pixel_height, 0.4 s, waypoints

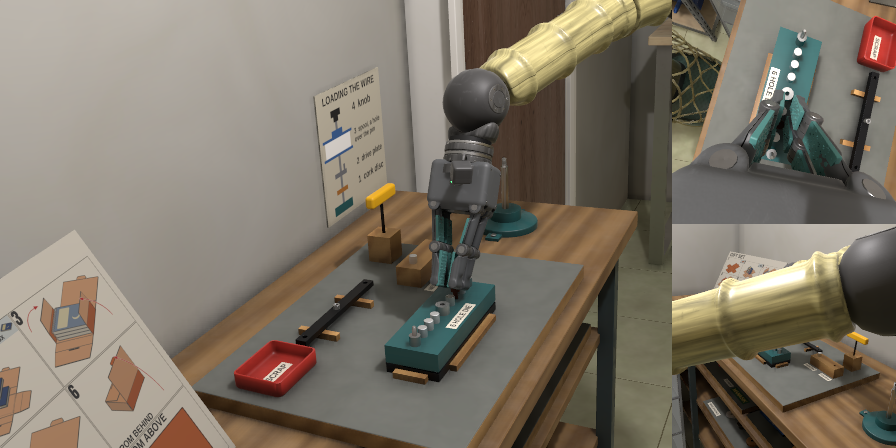R 106 469 1008, -23 88 -42, -87 0 49, 11. Base. Camera 568, -3 36 93, 100 10 0

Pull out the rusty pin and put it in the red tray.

R431250139505500497489 B500500501
